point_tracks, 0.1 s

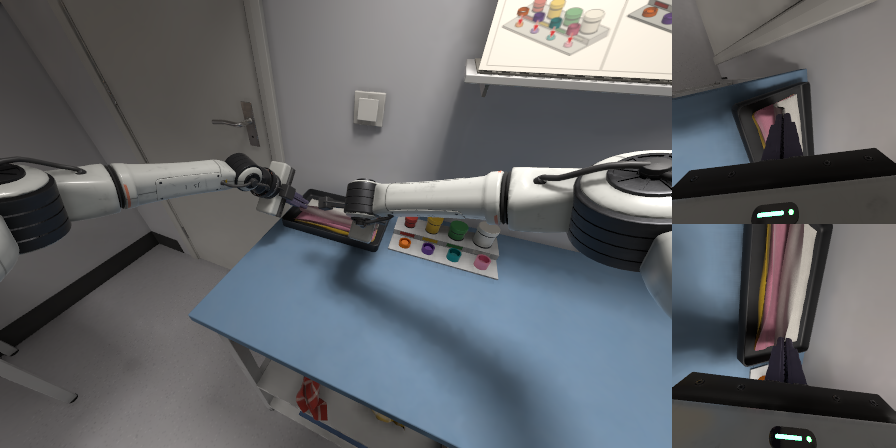R 96 -7 667, 19 13 97, 28 -96 7, 2. L -100 -62 731, 35 17 92, 29 -96 7, 2. Base. Head 8 40. Camera 478, 0 -77 -64
0: (367.1, 213.2, 0.550)
1: (368.5, 224.4, 0.666)
2: (370.8, 216.7, 0.668)
10: (279.9, 191.1, 0.621)
11: (303.1, 199.2, 0.732)
12: (300.9, 206.1, 0.731)
base: (0.000, 0.000, 0.000)
head: (0.138, 0.696)

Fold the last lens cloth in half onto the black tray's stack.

0: (365.8, 217.4, 0.549)
1: (367.1, 229.0, 0.664)
2: (369.6, 220.4, 0.666)
10: (278.5, 194.8, 0.619)
11: (301.9, 203.1, 0.731)
12: (299.4, 210.8, 0.728)
